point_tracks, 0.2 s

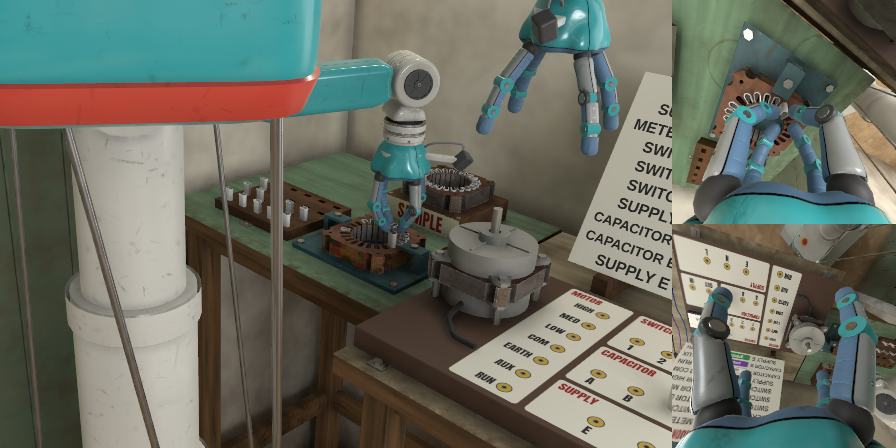R 218 -105 806, -6 92 40, -28 -40 87, 126, tips 0 -73 123, 72 0 123, 0 72 123, -72 0 123. L 88 -4 1166, -6 92 39, 54 36 -76, 18, tips 0 16 123, 15 0 123, 0 -16 123, -15 0 123. Base. Camera 534, 6 -92 -40
0: (569.5, 0.1, 0.758)
1: (588.7, 142.8, 0.742)
2: (514.3, 101.9, 0.869)
3: (0.000, -0.073, 0.123)
4: (0.072, 0.000, 0.123)
5: (0.000, 0.072, 0.123)
6: (-0.072, 0.000, 0.123)
10: (401.7, 142.8, 1.119)
11: (402.0, 225.1, 1.152)
12: (386.7, 215.9, 1.180)
13: (0.000, 0.016, 0.123)
14: (0.015, 0.000, 0.123)
15: (0.000, -0.016, 0.123)
16: (-0.015, 0.000, 0.123)
base: (0.000, 0.000, 0.000)

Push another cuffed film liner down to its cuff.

0: (569.5, 0.2, 0.758)
1: (588.7, 142.9, 0.742)
2: (514.2, 102.0, 0.869)
10: (402.0, 140.8, 1.117)
11: (401.7, 221.8, 1.155)
12: (388.0, 215.3, 1.175)
13: (0.000, 0.011, 0.123)
14: (0.010, 0.000, 0.123)
15: (0.000, -0.011, 0.123)
16: (-0.011, 0.000, 0.123)
